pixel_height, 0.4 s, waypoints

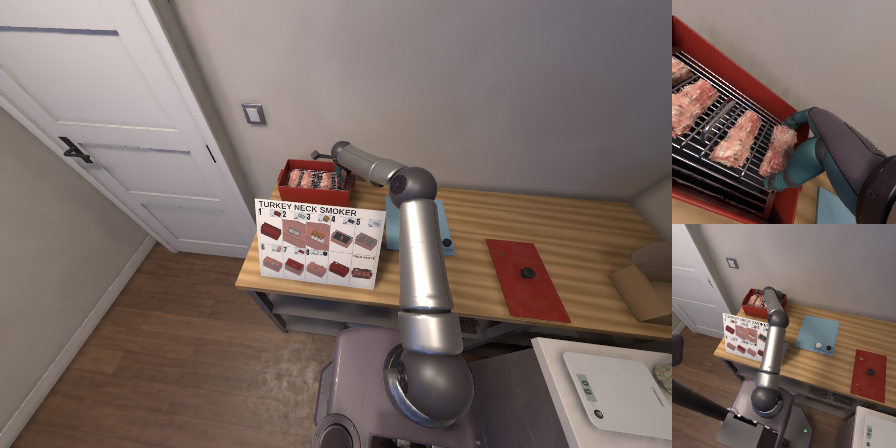R 20 667 766, 0 100 1, 11 -1 99, 84, tips 15 -1 125, 24 97 126, 6 99 125, -10 43 56, -22 41 51. Base. Camera 792, 0 80 60, 100 0 0

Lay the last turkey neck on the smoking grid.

R339180100500500500485t500511501i500495501m499494500r500500500l500500500
